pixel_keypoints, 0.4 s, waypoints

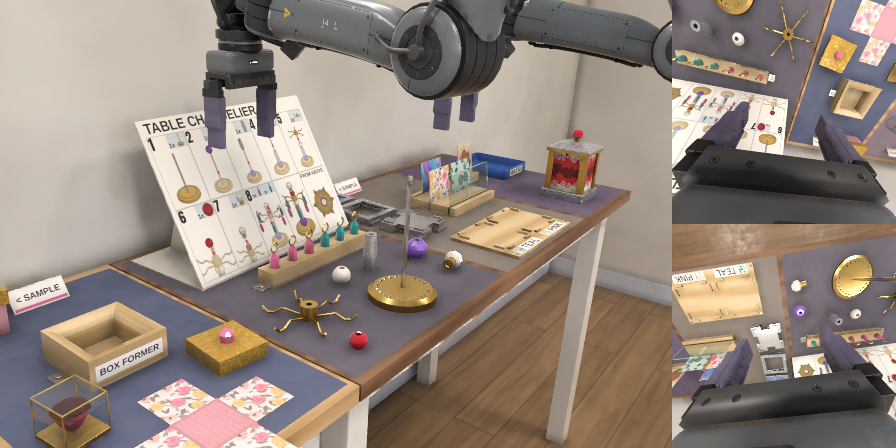R 217 -192 1176, -3 94 34, -59 26 -77, 94. L -141 -135 971, -3 94 34, -59 26 -77, 94. Base. Camera 483, 3 -94 -34

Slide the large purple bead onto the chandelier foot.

R623241500630336500603348500 L404242500379374500431356500 B503513482
